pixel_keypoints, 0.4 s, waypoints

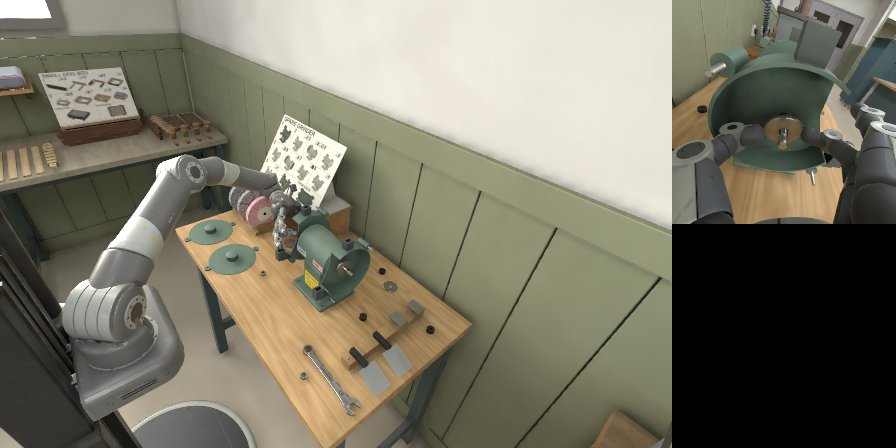R -108 33 1162, 56 67 -49, -74 15 -65, 43, tips 0 -35 158, 30 95 176, 0 31 160, -30 94 176. Base. Camera 882, 5 -81 -58

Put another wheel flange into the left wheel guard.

R454482491476515486465519494t500506498i500500500m500491497r500500500 B500500500
